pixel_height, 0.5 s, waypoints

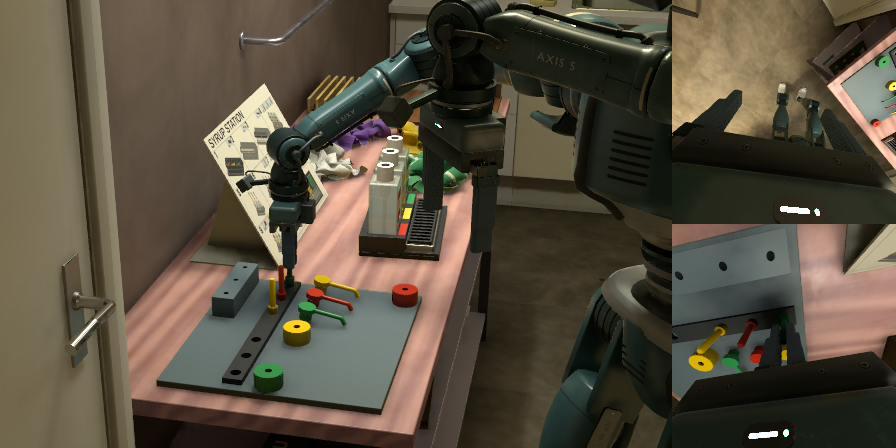R -80 811 1768, 0 100 0, 17 0 99, 8. L 129 446 1077, 0 100 0, -33 0 95, 110. Base. Camera 884, 0 39 92, 100 0 0

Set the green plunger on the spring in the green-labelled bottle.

R295215127500500500498 L455218438 B500500500
